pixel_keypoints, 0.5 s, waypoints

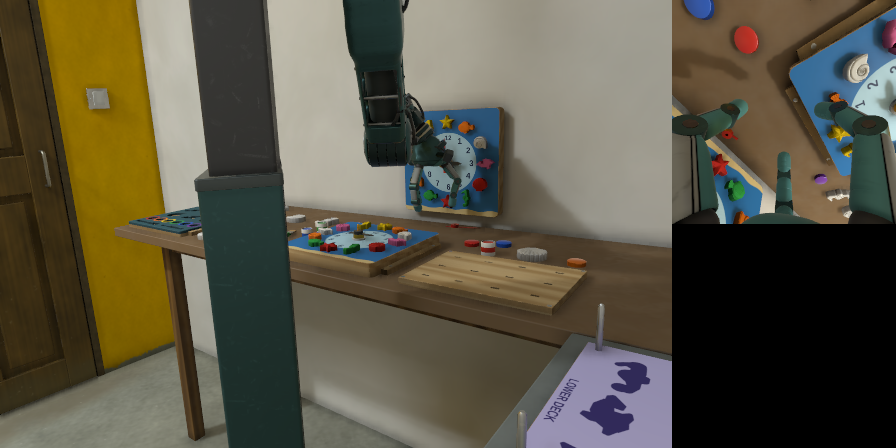R 230 -54 1206, 6 97 22, -98 2 18, 86, tips 0 -56 152, 42 24 152, -43 25 152. Base. Camera 325, -6 -97 -22

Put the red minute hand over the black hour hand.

R590393500610465501572467499t500509500i493496500m507496500 B500500500
